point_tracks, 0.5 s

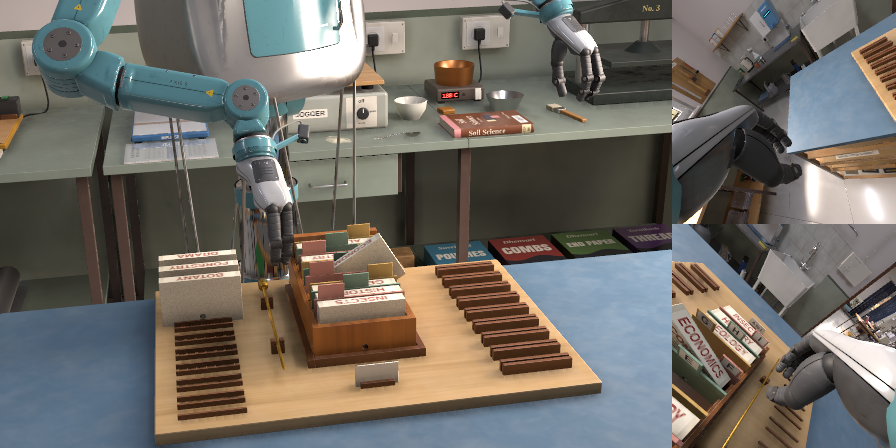R -84 40 1408, 5 94 35, 24 33 -92, 25, tips 16 27 124, 21 66 125, 4 67 125. L 434 -243 1757, 3 94 35, -63 -26 73, 29, tips 15 -25 124, 21 -69 125, 4 -69 125. Base. Camera 690, -3 -93 -36
0: (271.8, 172.0, 1.367)
1: (275.1, 244.7, 1.429)
2: (280.6, 255.4, 1.388)
3: (0.016, 0.027, 0.124)
4: (0.021, 0.066, 0.125)
5: (0.004, 0.067, 0.125)
10: (575.6, 24.6, 1.715)
11: (560.9, 88.6, 1.775)
12: (582.7, 92.8, 1.739)
13: (0.015, -0.025, 0.124)
14: (0.021, -0.069, 0.125)
15: (0.004, -0.069, 0.125)
base: (0.000, 0.000, 0.000)

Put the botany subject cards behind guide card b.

0: (213.4, 180.0, 1.426)
1: (218.3, 248.9, 1.489)
2: (220.3, 260.0, 1.448)
3: (0.015, 0.026, 0.124)
4: (0.020, 0.066, 0.125)
10: (575.6, 24.4, 1.714)
11: (560.9, 88.3, 1.775)
12: (582.7, 92.5, 1.739)
15: (0.004, -0.068, 0.125)
